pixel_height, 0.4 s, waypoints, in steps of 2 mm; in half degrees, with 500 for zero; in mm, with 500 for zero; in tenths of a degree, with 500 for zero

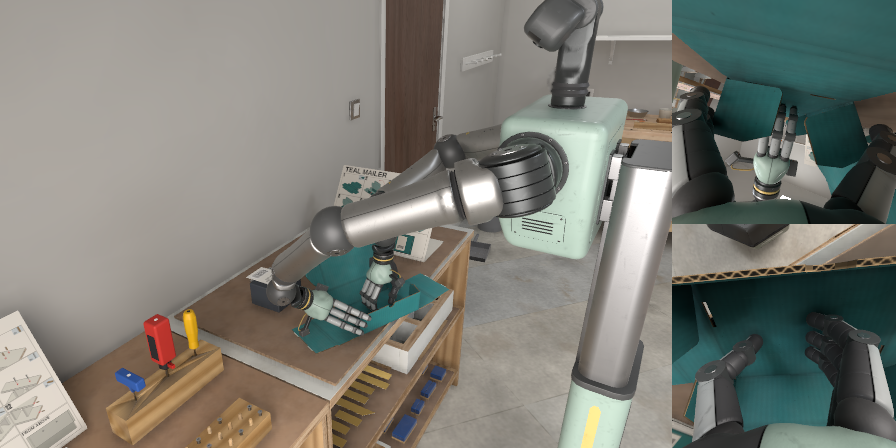R 113 804 1229, -1 100 0, -83 -1 -56, 50, tips 0 -34 145, 23 33 147, 0 33 147, -23 33 147. L 2 788 1157, 71 59 40, -56 12 82, 126, tips 0 102 125, 23 -86 141, 0 -86 141, -23 -103 129. Base. Camera 1654, -1 40 92, 100 3 0

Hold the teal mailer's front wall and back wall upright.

R382306417500500501501t500500502i500507501m500501501r500500500 L343311433500500500500t500501499i500500501m500498499r500501501 B500500500
